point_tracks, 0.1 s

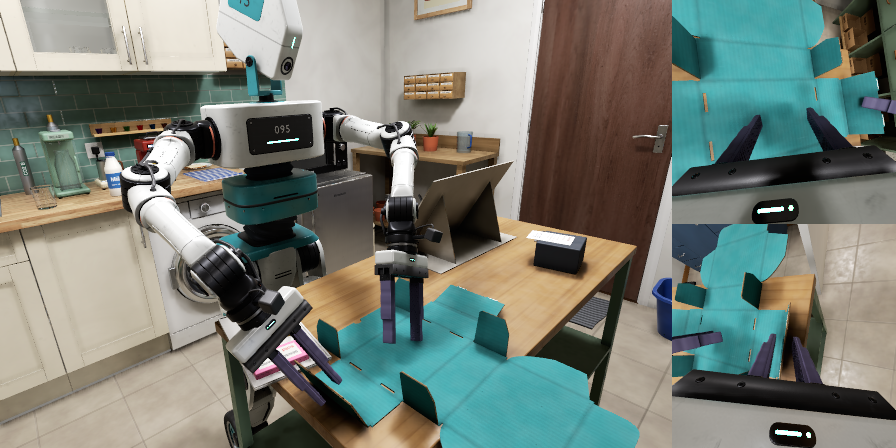R -18 265 627, 59 76 26, -64 64 -41, 30. L 135 224 770, -2 98 -21, -70 -16 -70, 84. Base. Camera 504, -4 -95 -32
0: (277.5, 335.1, 0.595)
1: (333.9, 373.1, 0.637)
2: (313.8, 398.3, 0.616)
10: (401.5, 274.7, 0.795)
11: (386.8, 336.0, 0.734)
12: (416.6, 333.9, 0.806)
base: (0.000, 0.000, 0.000)

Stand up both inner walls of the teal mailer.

0: (280.2, 337.7, 0.597)
1: (336.3, 375.5, 0.639)
2: (316.3, 400.7, 0.618)
10: (401.7, 278.5, 0.798)
11: (387.1, 339.8, 0.737)
12: (416.8, 337.3, 0.810)
